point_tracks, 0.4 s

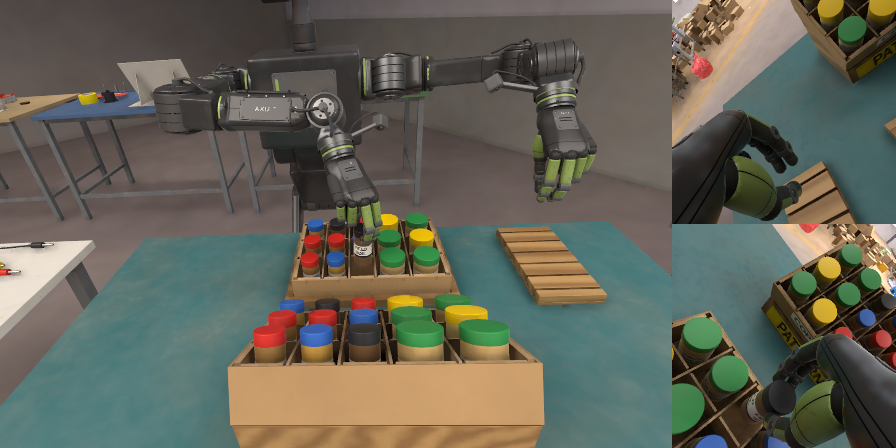R 50 12 699, 7 85 52, 38 46 -80, 29, tips 16 24 124, 24 69 126, 6 67 126, -10 42 56, -22 42 51. L 366 -59 656, 6 85 52, 5 -52 85, 15, tips 15 -32 124, 24 -62 126, 7 -62 125, -10 -41 66, -21 -39 59. Base. Camera 1317, -7 -85 -51
0: (359.5, 170.0, 0.637)
1: (355.9, 223.2, 0.719)
2: (367.5, 235.5, 0.679)
3: (0.016, 0.024, 0.124)
4: (0.024, 0.069, 0.126)
5: (0.006, 0.067, 0.126)
6: (-0.010, 0.042, 0.056)
7: (-0.022, 0.042, 0.051)
10: (559.7, 121.9, 0.594)
11: (538.5, 185.3, 0.671)
12: (547.0, 194.1, 0.641)
13: (0.015, -0.032, 0.124)
14: (0.024, -0.062, 0.126)
15: (0.007, -0.062, 0.125)
16: (-0.010, -0.041, 0.066)
17: (-0.021, -0.039, 0.059)
base: (0.000, 0.000, 0.000)

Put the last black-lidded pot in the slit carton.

0: (355.2, 182.4, 0.653)
1: (355.5, 235.4, 0.728)
2: (363.3, 244.0, 0.699)
3: (0.016, 0.035, 0.122)
4: (0.023, 0.064, 0.124)
5: (0.006, 0.062, 0.124)
6: (-0.010, 0.042, 0.057)
7: (-0.021, 0.042, 0.051)
10: (559.8, 122.0, 0.594)
11: (538.6, 185.3, 0.671)
12: (547.0, 194.1, 0.642)
15: (0.007, -0.062, 0.124)
16: (-0.010, -0.041, 0.065)
